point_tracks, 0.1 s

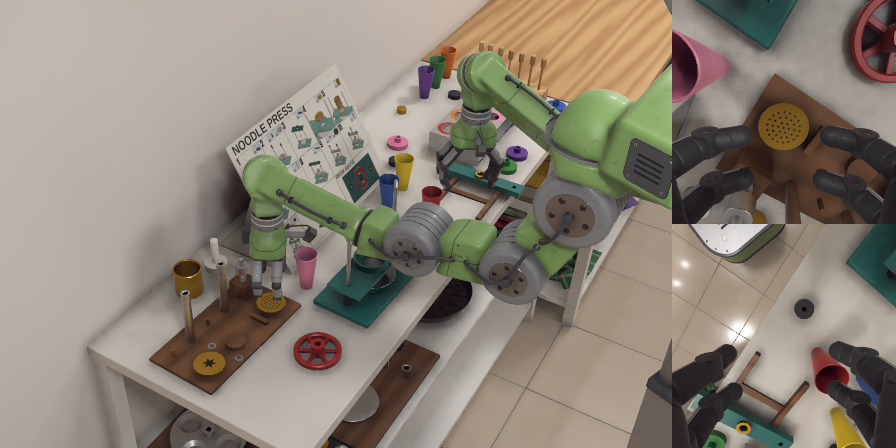R 278 -95 1851, -2 79 61, -100 3 -7, 75, tips 18 -46 146, 18 45 147, -18 45 146, -18 -45 146. L -128 115 1703, -1 79 62, -3 62 -79, 49, tips 18 34 135, 18 -31 131, -18 -31 131, -18 31 131. Base. Camera 1216, 1 -79 -62
0: (472.7, 129.7, 1.778)
1: (488.3, 177.6, 1.854)
2: (444.1, 178.9, 1.848)
3: (0.018, -0.046, 0.146)
4: (0.018, 0.045, 0.147)
5: (-0.018, 0.045, 0.146)
6: (-0.018, -0.045, 0.146)
10: (267.2, 234.2, 1.628)
11: (267.9, 294.2, 1.675)
12: (271.0, 270.4, 1.730)
13: (0.018, 0.034, 0.135)
14: (0.018, -0.031, 0.131)
15: (-0.018, -0.031, 0.131)
16: (-0.018, 0.031, 0.131)
base: (0.000, 0.000, 0.000)

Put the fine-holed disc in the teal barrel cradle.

0: (472.7, 129.9, 1.777)
1: (488.4, 177.7, 1.854)
2: (444.0, 179.0, 1.848)
10: (267.0, 235.4, 1.630)
11: (267.8, 295.3, 1.677)
12: (270.9, 271.6, 1.732)
13: (0.018, 0.032, 0.132)
14: (0.018, -0.033, 0.131)
15: (-0.018, -0.032, 0.132)
16: (-0.018, 0.033, 0.131)
